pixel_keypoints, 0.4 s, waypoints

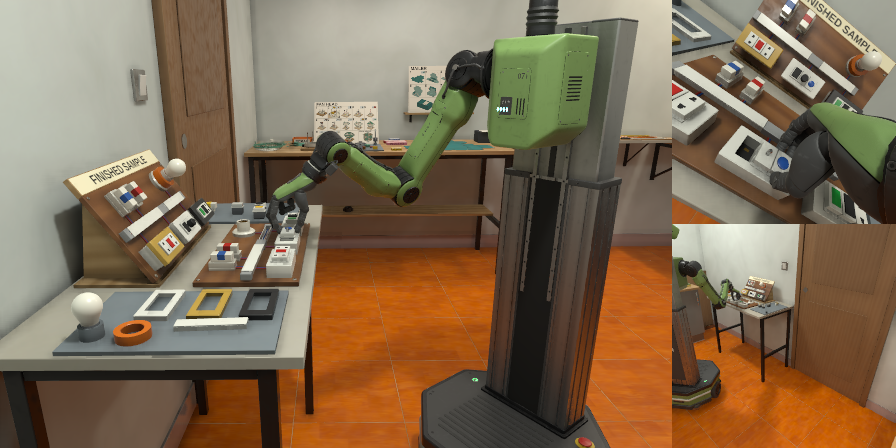R -116 10 1190, -3 96 27, -100 -2 -2, 26, tips 16 27 123, 23 68 125, 6 68 124, -11 43 56. Base. Camera 1200, -1 -96 -28

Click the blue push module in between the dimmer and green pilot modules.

R451432500458503501446503501t504538483i498480493m499483494r500500500 B500500500
